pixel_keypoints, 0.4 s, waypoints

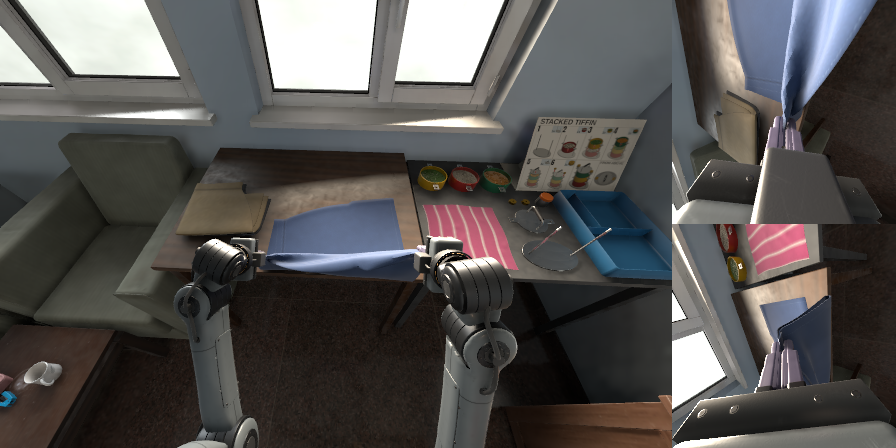R 198 63 538, 3 -10 99, -4 99 10, 4. L -213 90 659, 3 9 100, -4 100 -9, 5. Base. Head 18 52. Camera 1504, 0 -61 -79

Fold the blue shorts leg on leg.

R604515556584498545583509544 L406530523424535519424527518 B500500500 E500500
